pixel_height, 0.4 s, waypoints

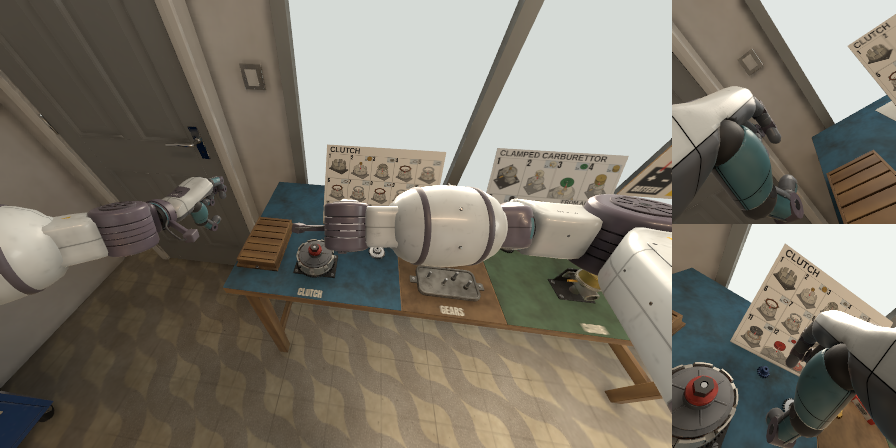R 28 489 433, 3 98 18, 21 -18 96, 42, tips 22 16 148, 22 101 149, 9 54 93. L -334 432 485, 6 87 49, -10 49 -86, 31, tips 24 -22 135, 24 -94 137, 8 -55 93. Base. Head 6 46. Camera 649, 0 72 70, 100 0 0

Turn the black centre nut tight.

R380227191521494495503t500498504i500502504m500500500 L219207216500500500500t500500500i500500499m500500500 B500500500 E499500
